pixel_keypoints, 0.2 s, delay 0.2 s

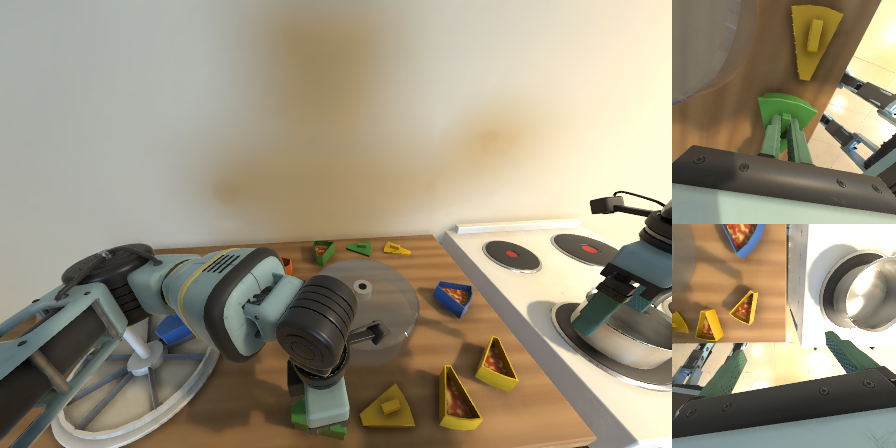R 401 129 325, 1 85 53, 95 -17 26, 110. L -18 278 350, 0 85 53, 18 52 -83, 11. Base. Camera 478, 0 -85 -53

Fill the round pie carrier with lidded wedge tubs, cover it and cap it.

R838531504 L479694477484767494482746469 B500500500
